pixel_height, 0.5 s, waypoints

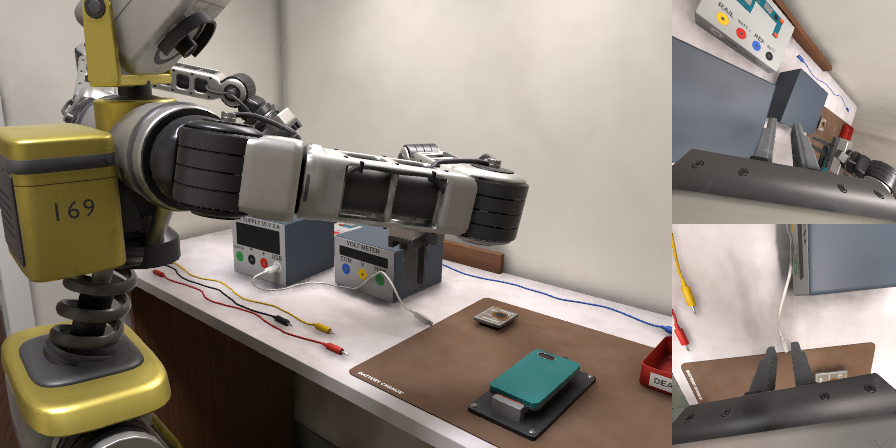R 138 356 936, 0 100 5, 61 -4 79, 21. L -70 204 1172, 62 79 -2, 69 -56 -46, 21. Base. Camera 435, 0 26 96, 100 0 0

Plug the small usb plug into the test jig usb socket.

R408275079501496500500 L294170230500496500500 B500500482
